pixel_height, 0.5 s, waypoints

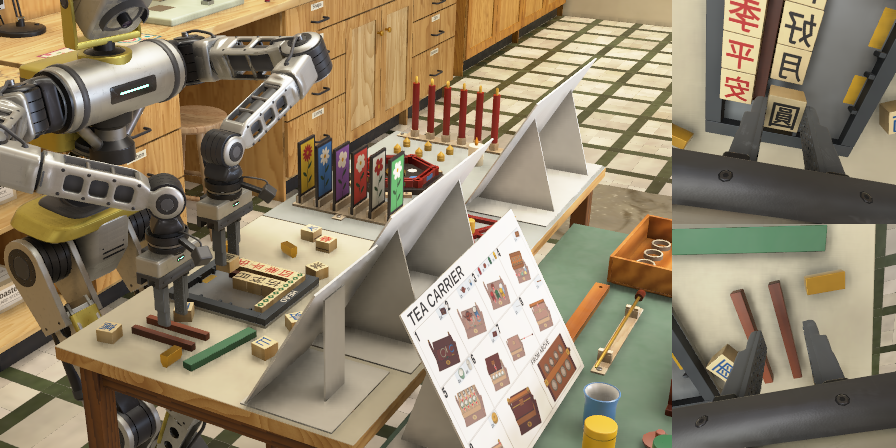R -271 817 1493, -1 100 0, -49 0 -87, 35. L -202 814 1711, 0 100 0, -49 0 -87, 31. Base. Camera 879, 0 40 92, 100 0 0

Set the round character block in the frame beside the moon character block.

R172312062500500500500 L228266040500501500492 B500500500
